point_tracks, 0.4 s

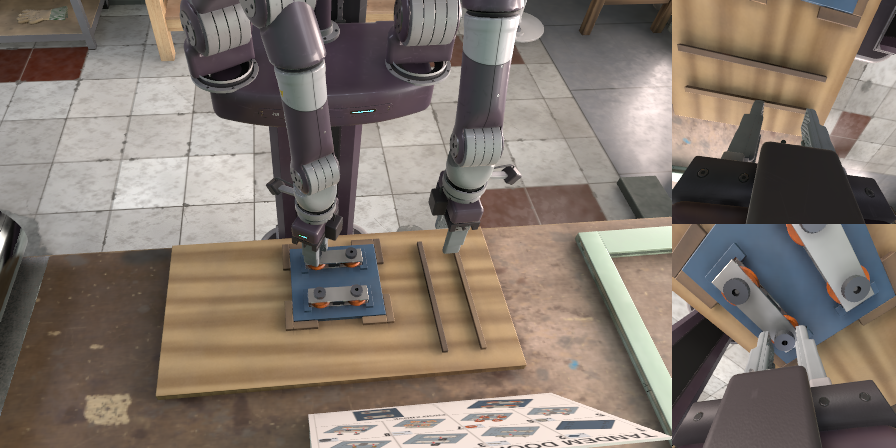R -38 53 1016, -2 62 79, -40 71 -57, 28. L 201 19 958, -2 61 79, -13 -78 61, 45. Base. Camera 899, 3 -62 -79
0: (314.5, 211.0, 0.921)
1: (320.1, 241.6, 1.029)
2: (309.5, 260.2, 1.002)
10: (460.7, 189.4, 0.863)
11: (442.2, 219.7, 0.977)
12: (451.3, 248.3, 0.938)
base: (0.000, 0.000, 0.000)

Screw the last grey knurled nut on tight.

0: (314.9, 211.1, 0.921)
1: (309.2, 242.1, 1.028)
2: (321.3, 260.1, 1.003)
10: (460.7, 189.5, 0.863)
11: (442.2, 219.7, 0.977)
12: (451.3, 248.4, 0.938)
